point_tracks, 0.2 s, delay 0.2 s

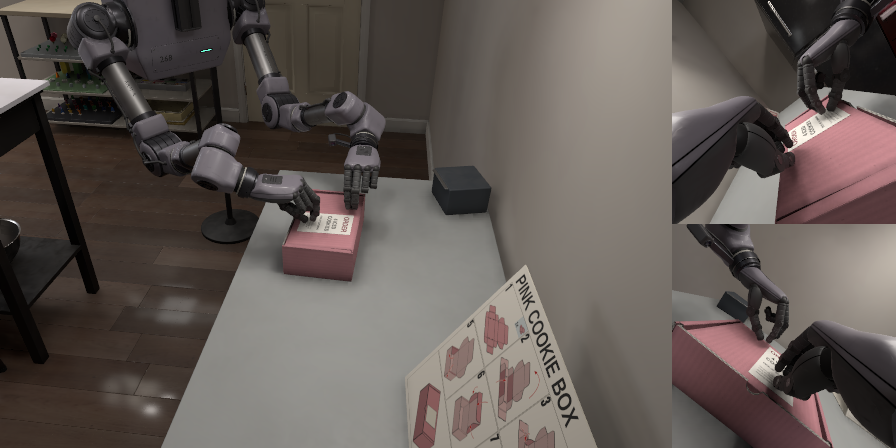R -62 -19 1127, 49 72 49, 87 -42 -25, 5, tips 15 38 124, 21 58 125, 5 57 125, -11 40 66, -27 37 60. L 35 -47 1168, -8 100 6, 10 -5 99, 5, tips 15 -37 124, 21 -58 125, 5 -57 125, -11 -40 66, -27 -38 60. Base. Camera 1506, 2 -83 -56
0: (276.3, 171.7, 1.068)
1: (301.4, 216.8, 1.130)
2: (311.2, 212.0, 1.124)
3: (0.015, 0.038, 0.124)
4: (0.021, 0.058, 0.125)
5: (0.005, 0.057, 0.125)
6: (-0.011, 0.040, 0.066)
7: (-0.027, 0.037, 0.060)
10: (354.6, 148.7, 1.161)
11: (350.8, 202.2, 1.181)
12: (350.0, 202.3, 1.156)
13: (0.015, -0.037, 0.124)
14: (0.021, -0.058, 0.125)
15: (0.005, -0.057, 0.125)
16: (-0.011, -0.040, 0.066)
17: (-0.027, -0.038, 0.060)
base: (0.000, 0.000, 0.000)

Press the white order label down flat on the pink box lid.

0: (275.4, 172.4, 1.071)
1: (297.9, 218.4, 1.135)
2: (312.3, 211.4, 1.126)
3: (0.014, 0.026, 0.126)
5: (0.005, 0.057, 0.126)
6: (-0.011, 0.039, 0.066)
10: (354.4, 150.6, 1.165)
11: (350.9, 203.7, 1.196)
12: (349.5, 204.2, 1.151)
13: (0.011, -0.018, 0.126)
15: (0.005, -0.058, 0.125)
